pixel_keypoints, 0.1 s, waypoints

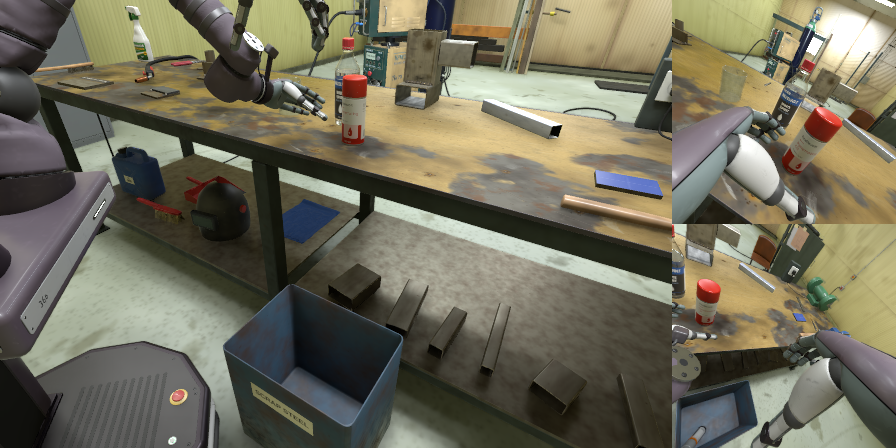R -99 -300 610, -1 84 55, 98 -11 18, 114, tips 15 -24 137, 21 109 141, 4 109 141, -13 110 136, -28 111 118. L -37 -289 926, 86 37 35, 10 55 -83, 110, tips 15 20 139, 21 -105 140, 4 -105 140, -13 -105 136, -28 -108 120. Camera 1228, 1 -84 -55

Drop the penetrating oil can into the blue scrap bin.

R433117500 L448285559492328556487308556t500500500i500500500m500500500r500499500l500500500
